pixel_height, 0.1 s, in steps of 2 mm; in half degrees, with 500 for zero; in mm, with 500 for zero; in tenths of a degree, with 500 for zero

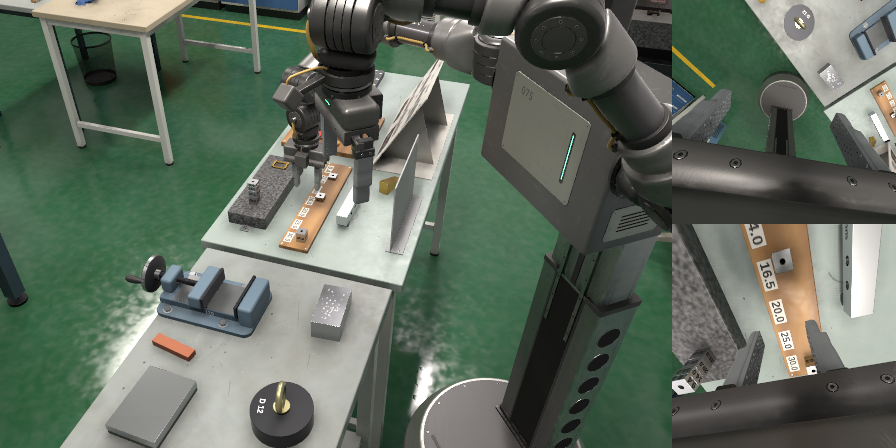R -70 956 1353, 0 100 0, 95 0 -32, 47. L 15 472 702, 0 100 0, -35 0 94, 110. Base. Camera 1914, 0 63 78, 100 -1 0

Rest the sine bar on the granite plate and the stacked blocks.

R328188472500501500500 L344168721500500500500 B500500500
